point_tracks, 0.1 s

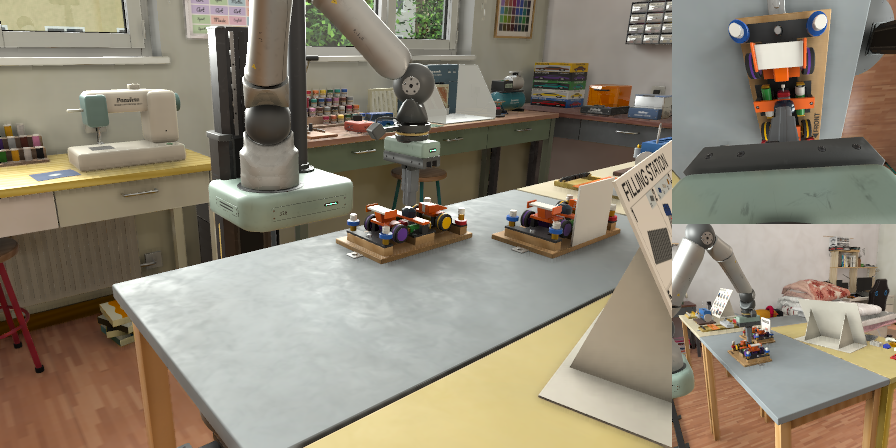R 148 -51 1066, 1 95 32, -60 -25 76, 0. Camera 373, 0 -95 -31
0: (410.7, 138.3, 1.028)
1: (412.1, 198.9, 1.058)
2: (405.1, 196.8, 1.074)

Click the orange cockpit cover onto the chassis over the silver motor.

0: (410.6, 141.9, 1.030)
1: (411.5, 202.4, 1.060)
2: (404.5, 200.2, 1.075)
